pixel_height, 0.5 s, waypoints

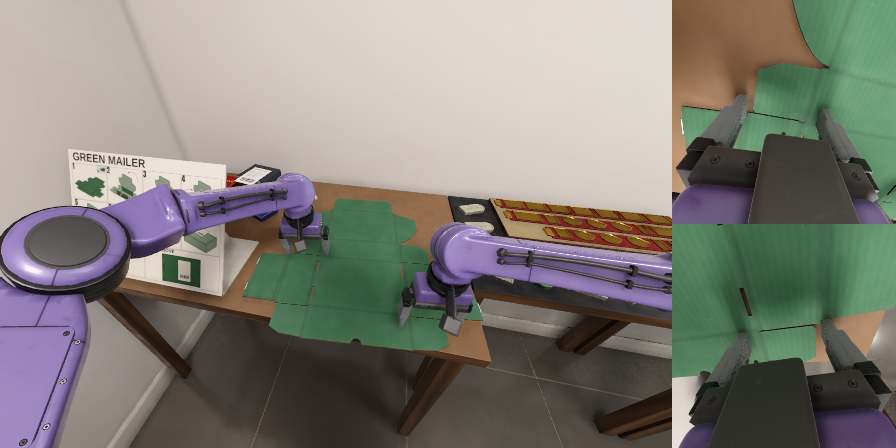R 190 481 274, -3 100 0, 100 3 -8, 94. L -79 479 483, 5 98 17, 100 -4 -8, 94. Base. Camera 495, 0 63 78, 100 0 0

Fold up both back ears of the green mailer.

R433306014500469501500 L297261016488470499501 B500500500
